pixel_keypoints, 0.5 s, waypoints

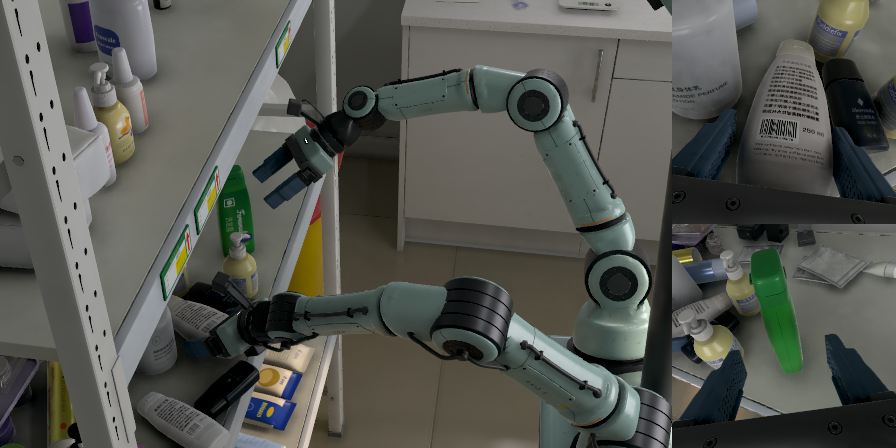R -122 -67 1708, -78 61 15, -30 -58 76, 75. L -201 178 1565, -61 18 78, 64 -48 61, 85. Camera 1112, -2 -79 -61

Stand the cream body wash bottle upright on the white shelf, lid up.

R483381500 L417650501396639497358682504
